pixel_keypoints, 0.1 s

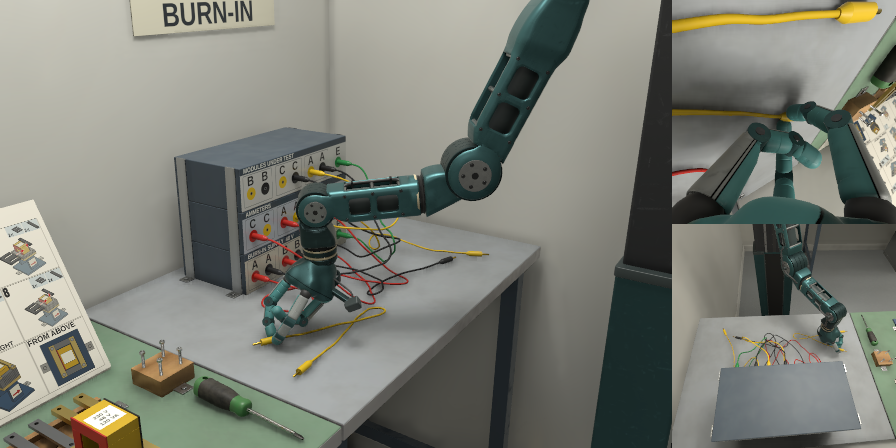R -101 197 1180, -51 86 1, -72 -42 -56, 19, tips 0 30 106, 11 6 150, -10 6 150. Base. Camera 1441, -1 -94 -34

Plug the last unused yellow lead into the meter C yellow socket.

R477574499449667497434657500i479488484m521488484 B500500500
